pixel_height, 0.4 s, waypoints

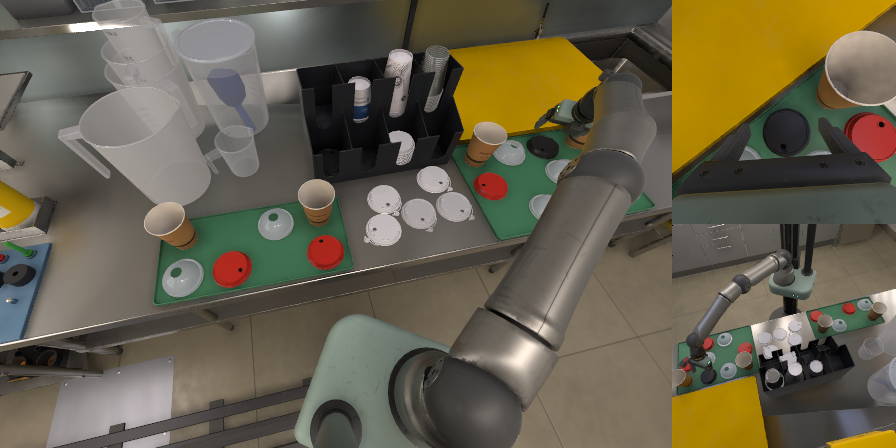R 661 593 665, 19 87 46, 92 0 -38, 97. Base. Head 20 60. Camera 672, 0 87 50, 100 0 0

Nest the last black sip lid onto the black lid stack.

R554131069500500500500 B500500500
